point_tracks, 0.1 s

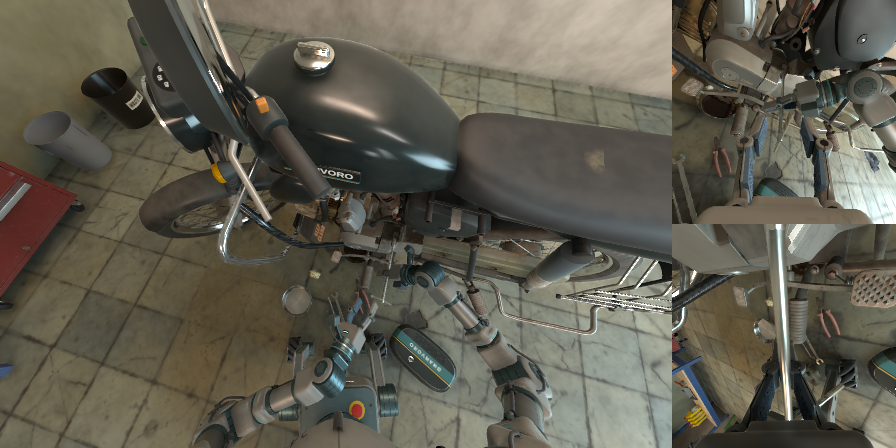R 170 191 850, -49 18 85, 83 39 39, 0. L 92 252 694, 51 -59 63, 77 0 -63, 44. Base. Camera 1232, 0 -36 -93
0: (403.5, 273.7, 0.747)
1: (377.7, 272.5, 0.846)
2: (381.7, 274.1, 0.854)
10: (346.4, 339.7, 0.619)
11: (374.0, 306.6, 0.674)
12: (356.2, 301.9, 0.714)
base: (0.000, 0.000, 0.000)

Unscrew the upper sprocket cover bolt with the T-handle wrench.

0: (403.6, 273.7, 0.747)
1: (377.8, 272.5, 0.845)
2: (381.8, 274.1, 0.853)
10: (350.5, 338.5, 0.618)
11: (378.2, 306.1, 0.674)
12: (359.5, 299.9, 0.711)
